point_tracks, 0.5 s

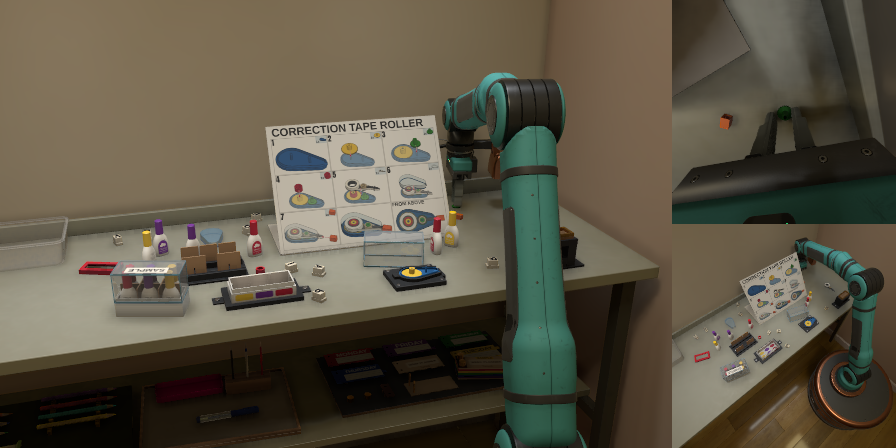R 314 -64 1861, 1 93 37, -1 -37 93, 22. Camera 661, -1 -93 -37
0: (458.3, 154.1, 1.816)
1: (457.1, 201.3, 1.841)
2: (454.4, 195.9, 1.880)

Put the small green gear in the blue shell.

0: (458.5, 151.9, 1.814)
1: (456.7, 197.8, 1.850)
2: (455.3, 195.2, 1.868)
